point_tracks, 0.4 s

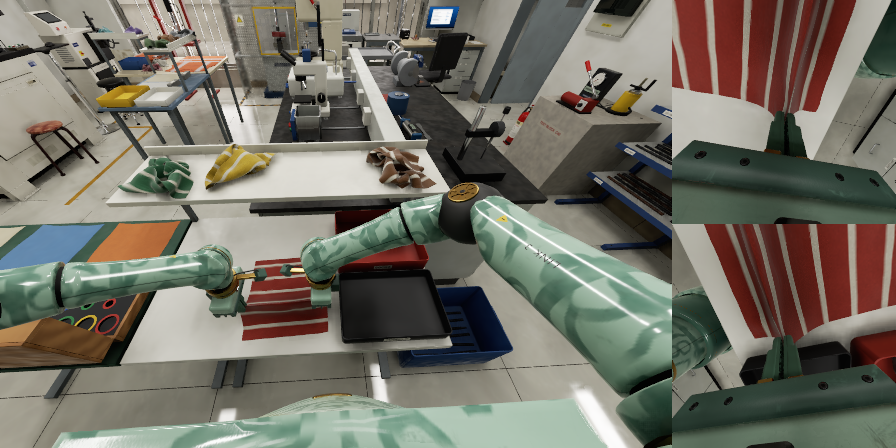R -38 213 631, -1 68 74, -5 -74 67, 2. L -261 228 617, 0 67 74, 5 74 -67, 2. Base. Head -3 48. Camera 688, 0 -67 -74
0: (319.8, 277.4, 0.542)
1: (321.4, 302.5, 0.623)
2: (321.3, 294.8, 0.638)
10: (224.4, 285.3, 0.529)
11: (239.4, 309.8, 0.610)
12: (241.2, 301.7, 0.625)
base: (0.000, 0.000, 0.000)
head: (-0.051, 0.836)

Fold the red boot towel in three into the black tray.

0: (320.7, 261.9, 0.493)
1: (321.8, 290.9, 0.575)
2: (321.8, 283.7, 0.588)
10: (214.5, 268.6, 0.482)
11: (232.9, 297.1, 0.564)
12: (234.9, 289.6, 0.577)
head: (-0.054, 0.838)
